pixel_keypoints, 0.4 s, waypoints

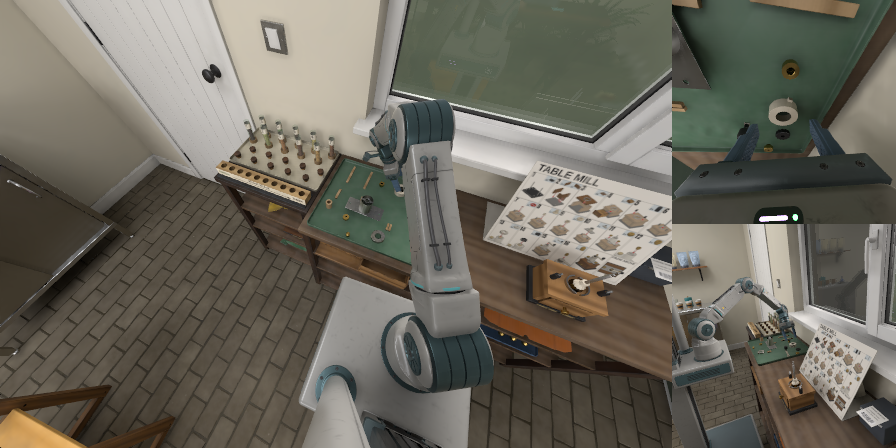R 250 -171 891, 44 54 72, 21 -84 50, 73. Base. Camera 754, 0 -50 -87

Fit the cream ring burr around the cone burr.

R556414539
